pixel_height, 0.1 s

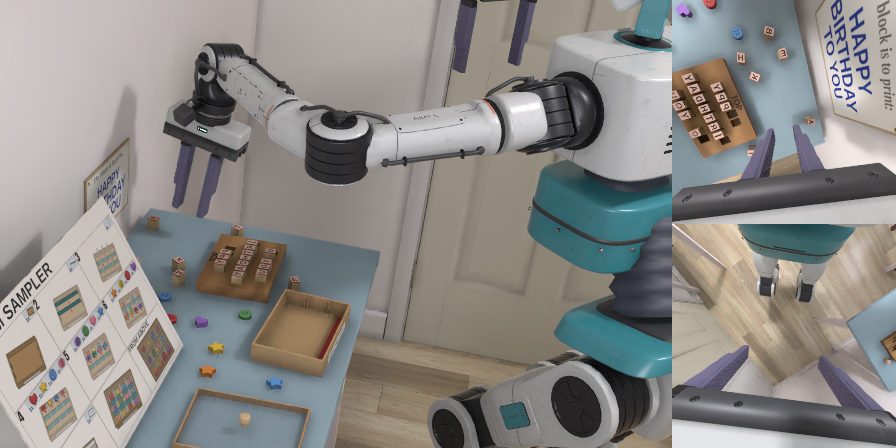R 340 522 1740, 0 100 0, -81 0 -59, 128. L -155 750 1492, -15 99 7, -94 -16 30, 34. Base. Camera 817, 5 45 89, 99 -12 0

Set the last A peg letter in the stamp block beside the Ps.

R487060294 L165196067501508509504 B500500500
